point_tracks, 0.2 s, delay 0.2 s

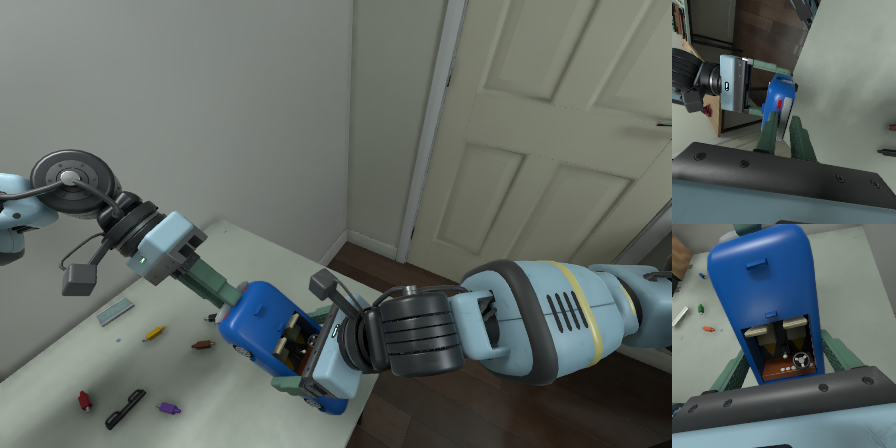R -55 181 435, -67 35 66, 35 -63 69, 90. L -148 99 403, 67 68 31, -66 35 66, 18. Base. Head 0 42. Camera 574, 0 -74 -67
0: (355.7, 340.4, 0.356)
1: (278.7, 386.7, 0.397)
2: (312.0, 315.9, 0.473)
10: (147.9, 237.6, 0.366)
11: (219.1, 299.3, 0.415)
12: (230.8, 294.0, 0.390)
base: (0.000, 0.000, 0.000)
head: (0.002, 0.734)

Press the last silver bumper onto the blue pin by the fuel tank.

0: (356.2, 340.1, 0.355)
1: (280.7, 382.7, 0.399)
2: (311.0, 318.3, 0.468)
10: (137.9, 228.7, 0.362)
11: (210.5, 292.3, 0.412)
12: (221.8, 286.7, 0.387)
